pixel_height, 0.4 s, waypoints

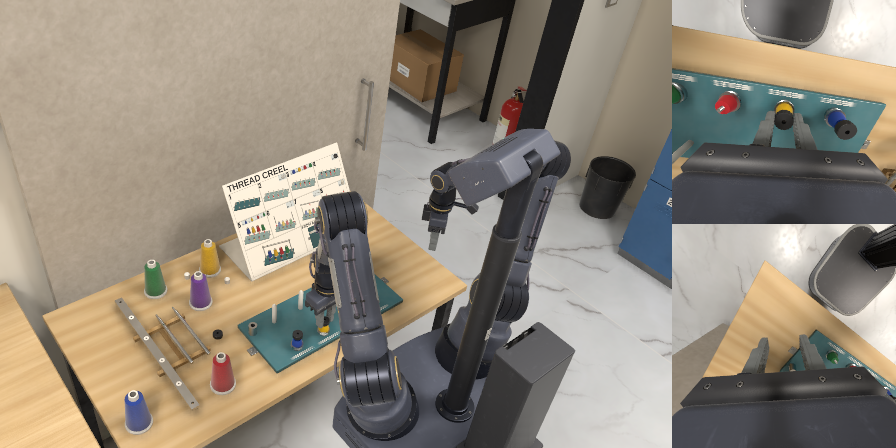R 363 1256 1446, 0 100 0, -20 0 -98, 44. L 60 1370 1227, 0 100 1, -74 0 -67, 26. Base. Camera 1436, 4 64 77, 100 -7 0

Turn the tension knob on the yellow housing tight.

R433239181500500500500 L324319066499600500486 B500500500
